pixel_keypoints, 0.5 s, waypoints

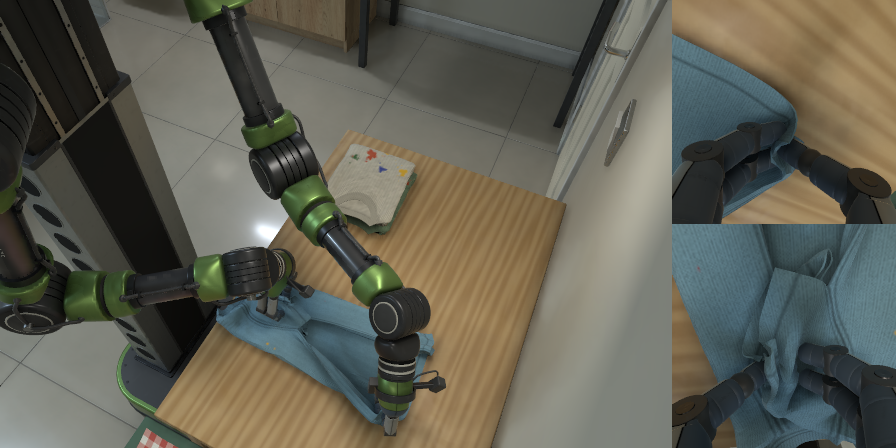R -114 161 1123, 1 59 80, -46 71 -52, 20, tips 0 -18 145, 12 19 146, -12 19 147. L 89 343 976, -5 67 74, -1 74 -67, 0, tips 0 3 140, 12 -7 145, -12 -8 145. Base. Camera 1805, -1 -59 -81

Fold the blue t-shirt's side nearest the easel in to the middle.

R439570501449604501439627501t500500499i500500500m500500500 L568707503556774492556758494t500481488i500520490m500520490 B500500500
